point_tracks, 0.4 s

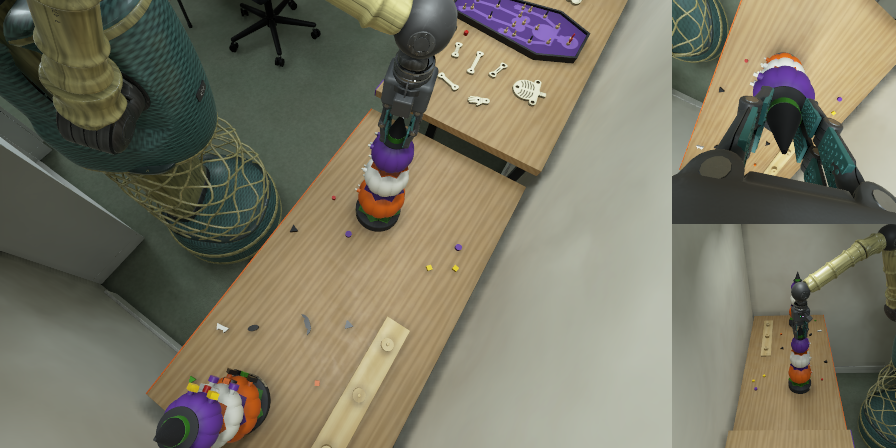R 126 -190 678, 1 38 92, 95 30 -14, 35. Base. Camera 947, -1 -38 -92
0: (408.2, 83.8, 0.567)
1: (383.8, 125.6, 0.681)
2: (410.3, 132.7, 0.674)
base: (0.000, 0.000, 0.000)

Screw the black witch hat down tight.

0: (408.8, 83.8, 0.567)
1: (387.0, 125.9, 0.681)
2: (407.1, 132.8, 0.674)
